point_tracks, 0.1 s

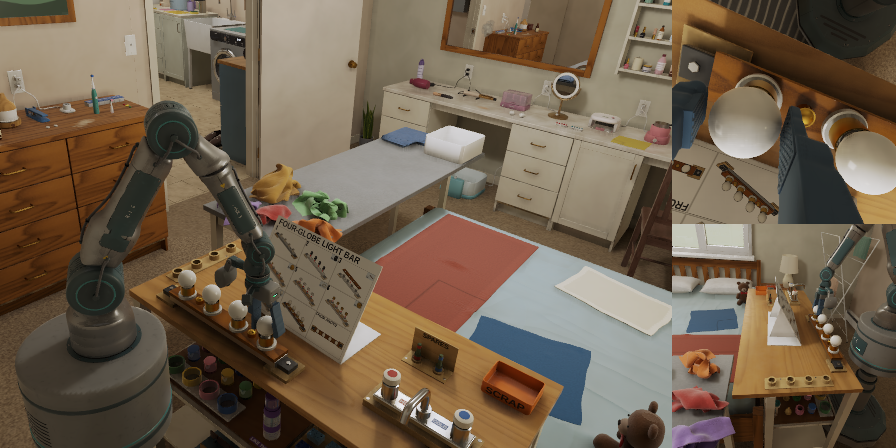R -217 278 1505, -7 88 47, -84 -30 45, 65. Base. Camera 1863, 7 -88 -46
0: (256.9, 287.5, 1.449)
1: (268.9, 329.1, 1.486)
2: (245.2, 317.2, 1.525)
base: (0.000, 0.000, 0.000)

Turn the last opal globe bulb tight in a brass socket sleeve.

0: (254.8, 290.7, 1.436)
1: (270.0, 327.9, 1.491)
2: (239.2, 325.4, 1.491)
